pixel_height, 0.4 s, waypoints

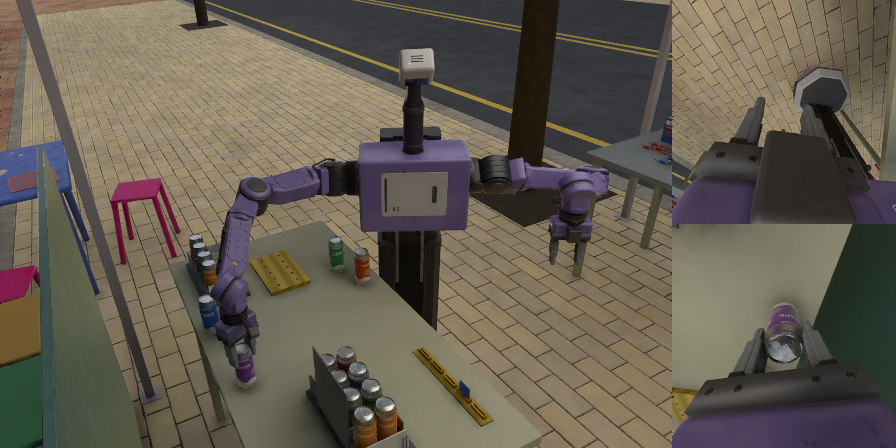R -295 953 1026, 1 100 0, -65 0 -76, 49. L 569 830 1211, 0 100 0, -99 0 13, 53. Base. Camera 1057, -3 49 87, 100 6 0

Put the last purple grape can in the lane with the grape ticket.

R230305260501551500492 L564258227500500500500 B499500499
